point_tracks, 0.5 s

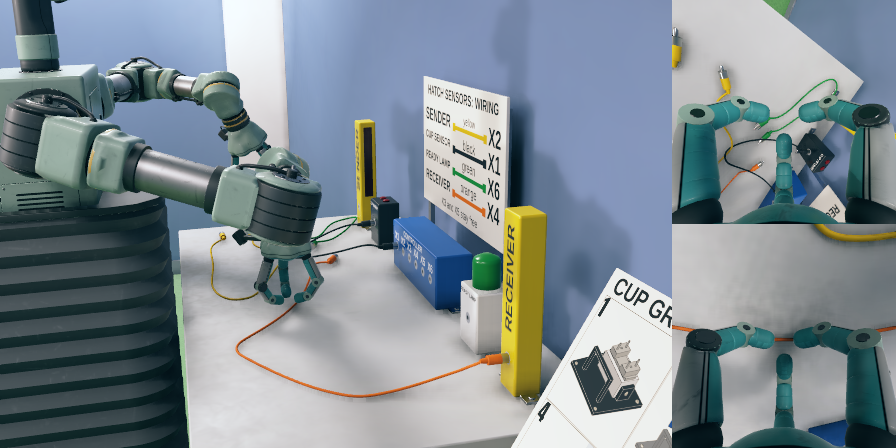R -86 139 1407, 3 96 28, 76 -20 62, 23, tips 0 -20 133, 17 10 133, -17 10 133. L -165 -108 1834, 37 78 50, 26 -60 76, 34, tips 0 25 133, 21 -12 133, -21 -12 133. Base. Camera 530, -3 -96 -27
0: (284.3, 236.5, 1.374)
1: (277.9, 302.8, 1.394)
2: (296.8, 296.6, 1.421)
3: (0.000, -0.020, 0.133)
4: (0.017, 0.010, 0.133)
5: (-0.017, 0.010, 0.133)
10: (243.3, 135.0, 1.774)
11: (268.7, 171.3, 1.854)
12: (261.4, 184.0, 1.814)
13: (0.000, 0.025, 0.133)
14: (0.021, -0.012, 0.133)
15: (-0.021, -0.012, 0.133)
base: (0.000, 0.000, 0.000)

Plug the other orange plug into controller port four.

0: (284.7, 245.7, 1.379)
1: (278.3, 311.7, 1.398)
2: (297.4, 305.2, 1.425)
3: (0.000, -0.019, 0.133)
4: (0.018, 0.010, 0.133)
10: (243.3, 134.9, 1.774)
11: (268.8, 171.3, 1.854)
12: (261.4, 183.9, 1.813)
13: (0.000, 0.024, 0.133)
15: (-0.021, -0.012, 0.132)
